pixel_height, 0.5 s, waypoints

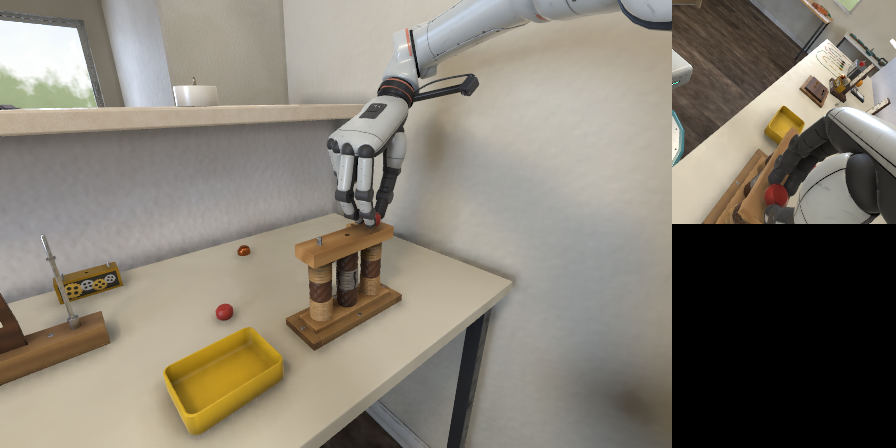R 61 179 527, -1 100 1, -69 0 -72, 20, tips 21 45 176, 34 87 178, 9 86 178, -14 61 79, -31 59 72. Base. Camera 360, 0 36 93, 100 1 0

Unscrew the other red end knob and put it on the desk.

R372210183500516500503t500499499i500502500m500502500r500500500l501500500 B500500500
